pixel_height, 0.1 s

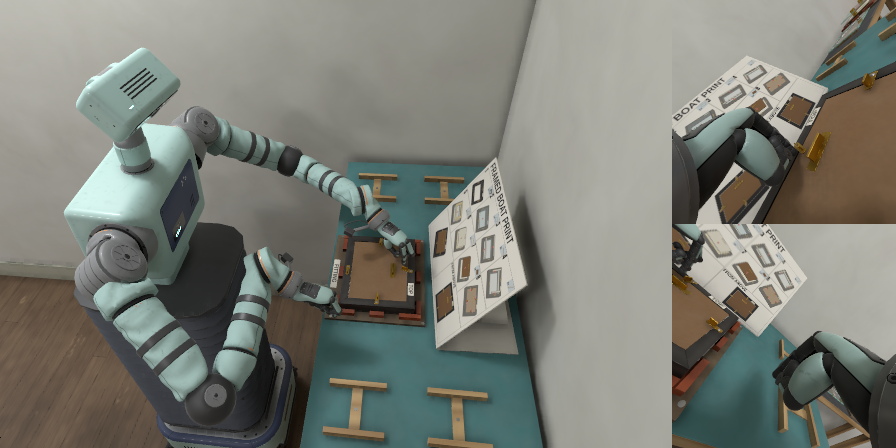R -47 915 629, 32 94 -10, 89 -34 -30, 0, tips 18 37 68, 15 40 104, 5 37 63. L 140 967 828, 31 91 -28, -67 42 61, 0, tips 18 -37 68, 15 -37 103, 5 -37 63. Base. Camera 1017, -3 70 71, 100 4 0

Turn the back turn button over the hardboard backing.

R333313102t501500500i500499500m500500500 L399258058500506500500t500500500i499497501m500500500 B500500500
